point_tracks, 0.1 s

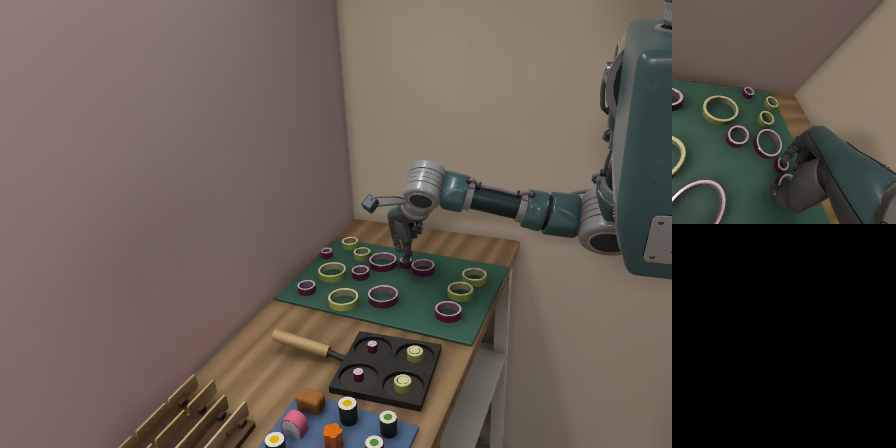R 142 60 1205, 9 89 45, -23 -42 88, 19, tips 15 23 125, 15 71 125, 7 44 74, -10 40 66, -21 39 60. Base. Camera 660, -9 -90 -43
0: (398.7, 200.4, 1.150)
1: (404.2, 255.4, 1.187)
2: (398.1, 246.8, 1.222)
3: (0.015, 0.023, 0.125)
4: (0.015, 0.071, 0.125)
5: (0.007, 0.044, 0.074)
6: (-0.010, 0.040, 0.066)
7: (-0.021, 0.039, 0.060)
base: (0.000, 0.000, 0.000)

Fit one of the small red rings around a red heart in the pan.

0: (400.7, 199.8, 1.169)
1: (404.7, 254.0, 1.206)
2: (401.6, 245.1, 1.241)
3: (0.015, 0.022, 0.125)
